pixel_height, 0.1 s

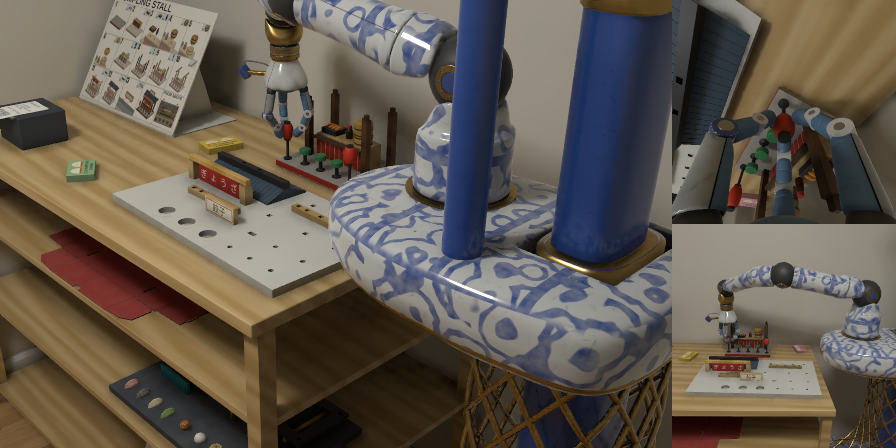R -94 563 1643, 2 100 1, 74 -2 68, 23, tips 0 -19 147, 17 9 147, -17 10 147. Base. Camera 647, 1 43 90, 100 -1 0

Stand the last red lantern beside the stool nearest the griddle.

R286127087500500500503t500498499i502501500m499501499 B500500500
